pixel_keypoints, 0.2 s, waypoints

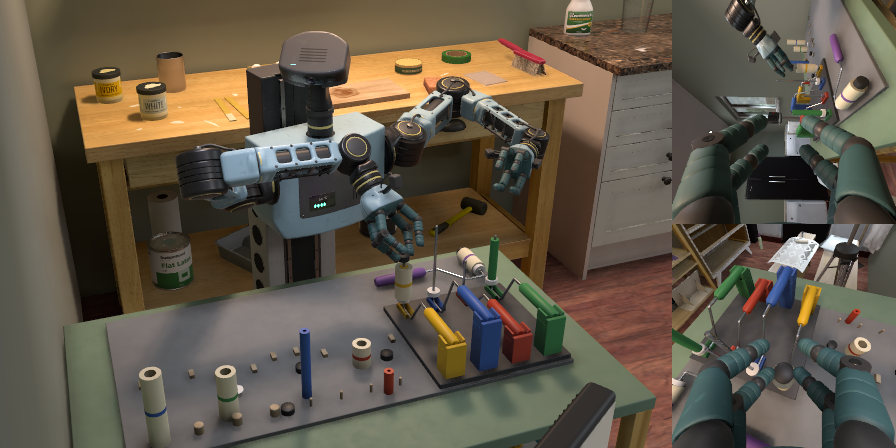R 137 47 1597, 48 85 -21, -78 30 -55, 29, tips 18 -22 131, 19 23 131, -19 18 134, -19 -18 133. L 391 -107 1865, -48 42 -77, 0 88 48, 34, tips 18 26 131, 19 -25 130, -19 -25 131, -19 25 131. Base. Camera 950, -1 -89 -46

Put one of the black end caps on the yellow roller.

R538458500576530499560540501t500500500i500499500m500490497r500510497 L683402500666447501669411499t500500500i500500500m500500500r500500500 B500500500
